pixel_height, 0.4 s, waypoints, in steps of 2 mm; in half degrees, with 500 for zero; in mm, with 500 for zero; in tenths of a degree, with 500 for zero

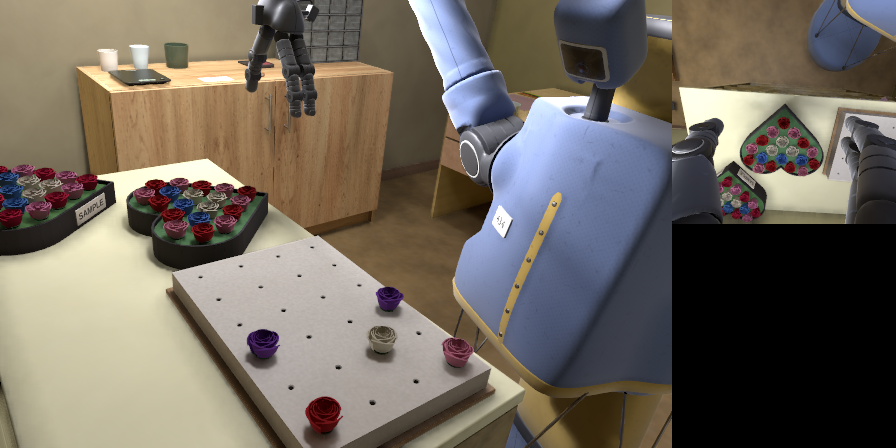R -95 231 999, -1 100 0, 60 1 -80, 152, tips 0 -92 176, 15 90 178, -15 91 178. Base. Camera 1256, 3 44 90, 100 -8 0

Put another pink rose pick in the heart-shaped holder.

done
